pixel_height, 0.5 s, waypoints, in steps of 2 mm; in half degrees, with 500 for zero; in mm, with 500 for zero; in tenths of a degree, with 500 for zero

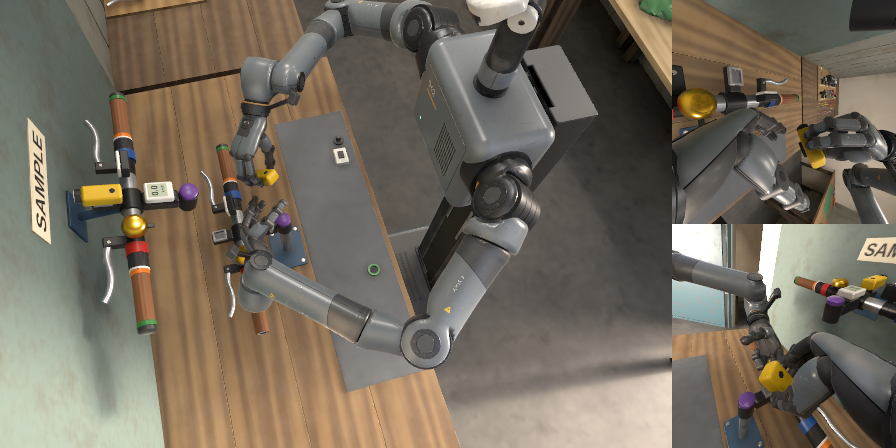R -134 1036 586, 26 90 -36, -57 -16 -80, 28, tips 17 25 123, 26 70 125, 6 70 125, -14 42 56. L -119 1058 520, 43 -12 89, 59 -72 -38, 93, tips 17 7 123, 29 -102 125, 6 -103 125, -13 -40 67. Base. Camera 2210, 3 91 41, 100 -3 0

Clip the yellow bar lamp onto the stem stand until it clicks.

R236177577510463537485t503525493i499488497m500487496r500500500 L290231556478513534459t500480500i498521500m500523500r500500500 B500500500
